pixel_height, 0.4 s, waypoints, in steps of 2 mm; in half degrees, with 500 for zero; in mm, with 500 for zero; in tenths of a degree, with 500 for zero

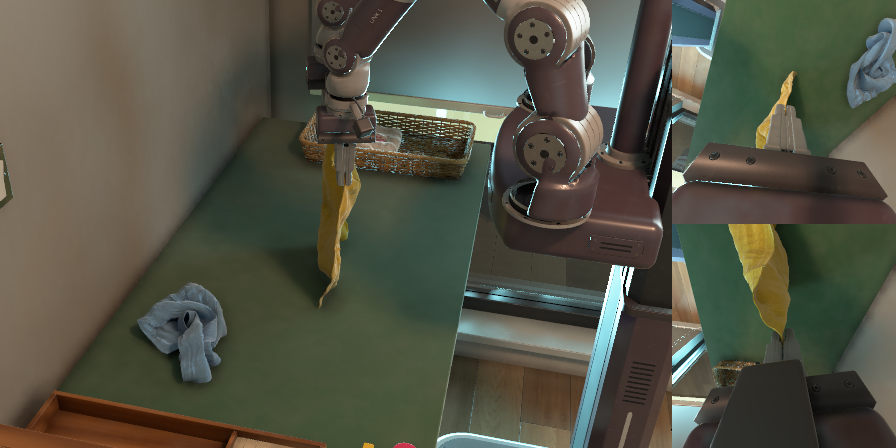R 5 684 1478, -1 100 0, -99 -1 -11, 6. L 28 688 1261, 0 100 0, -99 0 -11, 2. Base. Camera 1744, 1 53 85, 100 -2 0

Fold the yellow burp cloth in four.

R330119530500500500497 L343175528500500500498 B500500500
